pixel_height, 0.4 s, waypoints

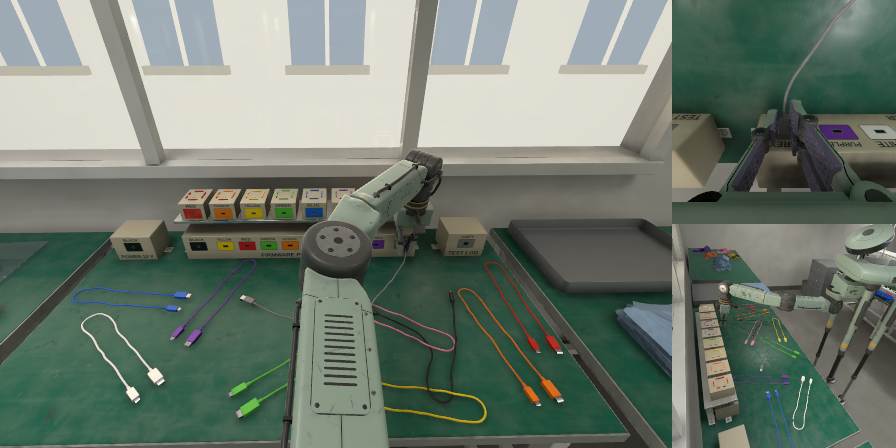R 187 508 682, 0 99 16, -100 0 -2, 14. Base. Camera 568, 0 54 84, 100 0 0

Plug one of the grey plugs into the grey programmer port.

R404245060500500500510
